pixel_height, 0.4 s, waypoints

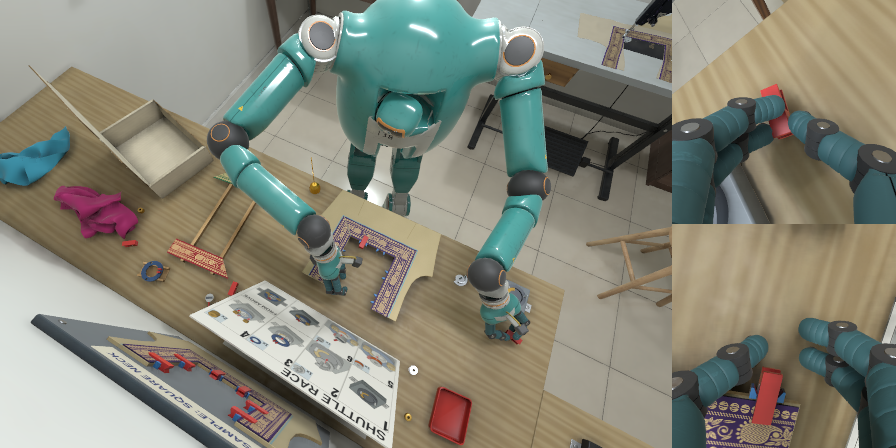R 15 818 198, 26 94 -24, -18 -19 -96, 21, tips 0 -20 145, 12 18 146, -12 18 147. L 437 810 64, 50 74 -45, -85 32 -42, 5, tips 0 12 145, 12 -8 145, -12 -14 147. Base. Camera 858, 0 91 41, 100 0 0

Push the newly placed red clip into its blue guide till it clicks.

R339284036518522520499t500502500i500500500m500499500 L509333048500500500495t500498499i500499500m500504498 B500500500
